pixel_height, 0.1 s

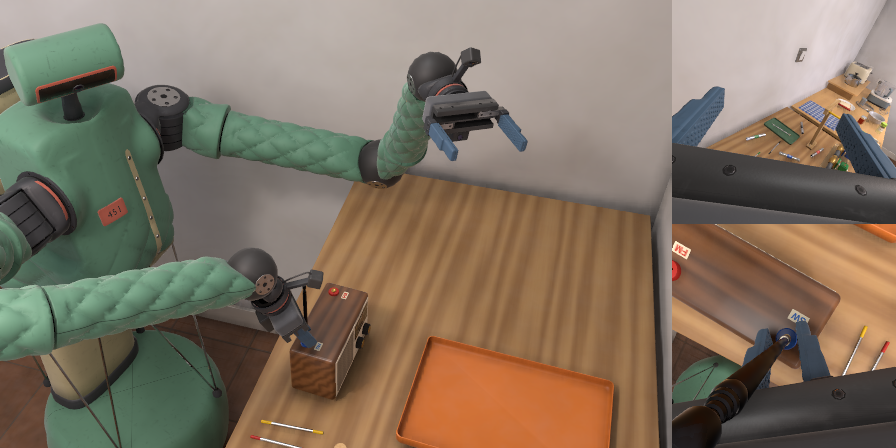R -58 1030 934, 41 90 16, 36 0 -93, 24. L 232 635 965, 31 7 -95, -95 -7 -32, 110. Base. Camera 1171, 0 63 77, 100 0 0

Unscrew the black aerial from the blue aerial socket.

R306333142500540500500 L485146536500500500500 B500500500
